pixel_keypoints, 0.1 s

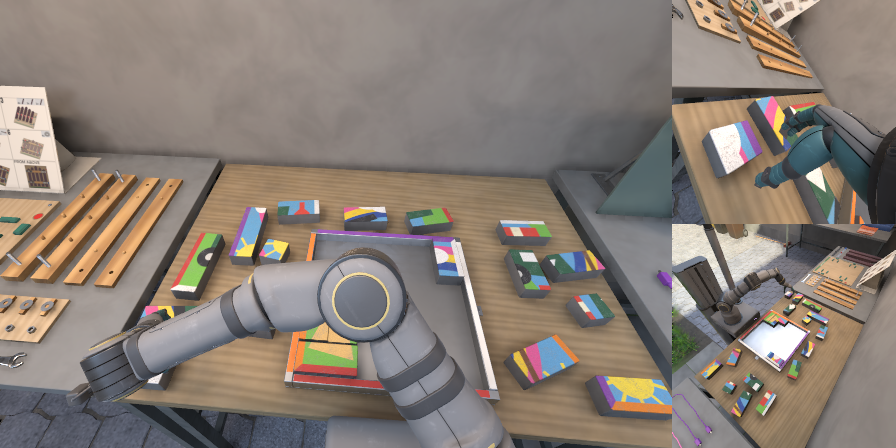R -317 226 600, -2 66 75, -35 -71 62, 69, tips 13 -1 105, 18 81 106, 3 80 105. Base. Camera 669, 0 -70 -71

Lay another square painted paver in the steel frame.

R277648486301730481317661486t500501500m500500500 B500500500
